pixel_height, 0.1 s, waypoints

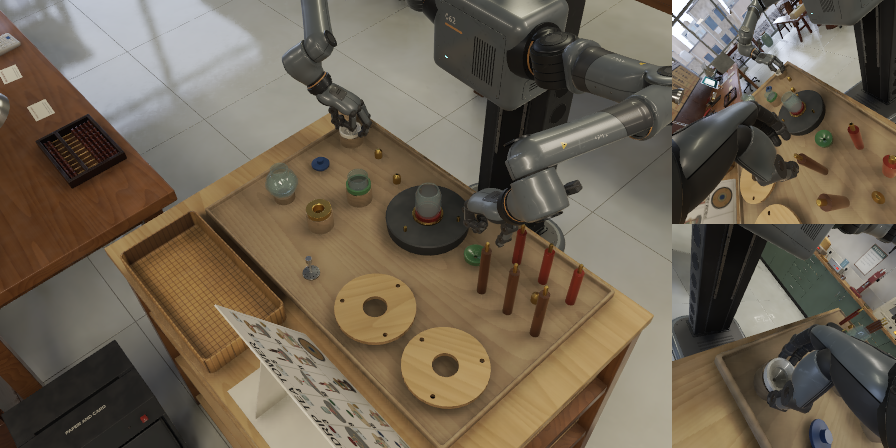R -63 1120 1297, 2 100 -1, 91 -2 -41, 50, tips 16 13 123, 26 79 125, 6 80 124, -13 41 64. L 204 971 800, 0 100 0, 58 0 -82, 35, tips 17 -21 123, 26 -72 125, 6 -73 124, -13 -40 67. Base. Camera 1173, -7 75 65, 100 9 0

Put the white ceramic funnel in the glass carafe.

R349117084500500500485t502518498i499489499m500490498r500500496 L489231202501500498499t500500500i500500500m500500500r500500500 B500500500
